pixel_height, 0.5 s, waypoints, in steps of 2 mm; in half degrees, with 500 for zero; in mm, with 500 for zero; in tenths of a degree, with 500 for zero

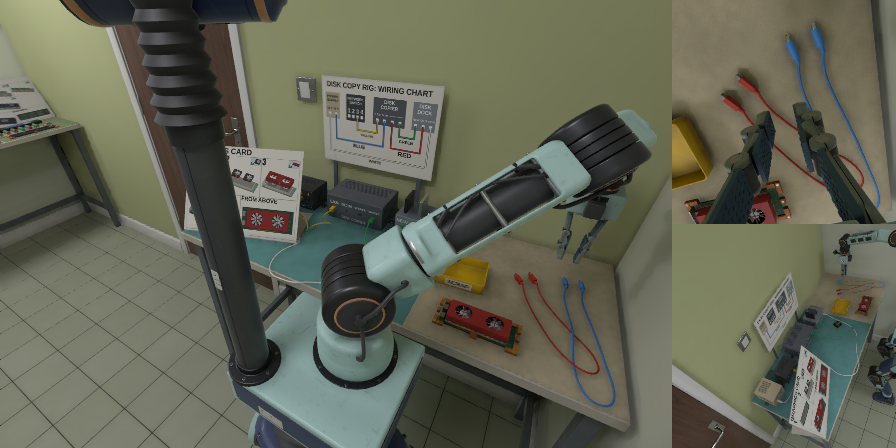R 569 536 655, 2 100 1, 86 -1 -52, 23. Base. Camera 1527, -1 56 83, 100 2 0

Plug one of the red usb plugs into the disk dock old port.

R569251495499501501500 B500479500
